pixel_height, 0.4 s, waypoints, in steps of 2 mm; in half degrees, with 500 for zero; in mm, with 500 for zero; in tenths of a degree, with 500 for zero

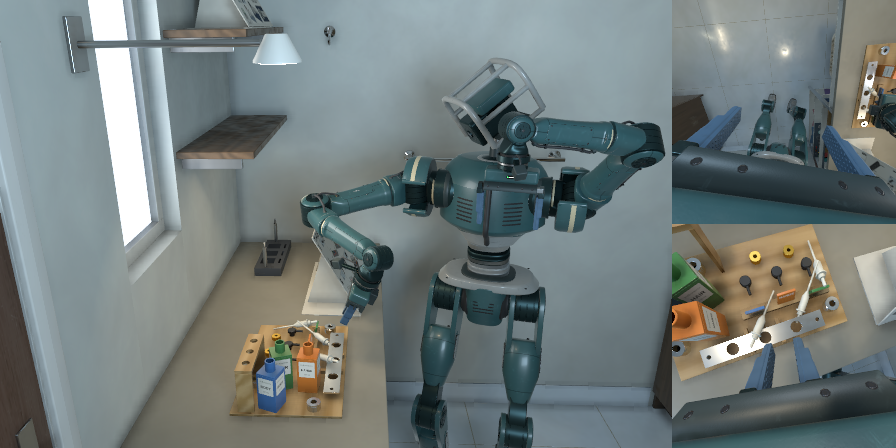R 18 736 1333, -38 89 24, 19 -18 97, 26. L 378 422 1191, 0 100 0, -94 0 35, 110. Base. Camera 1683, 0 34 94, 100 1 0

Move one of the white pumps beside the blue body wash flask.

R346344447480553528500 B500500500
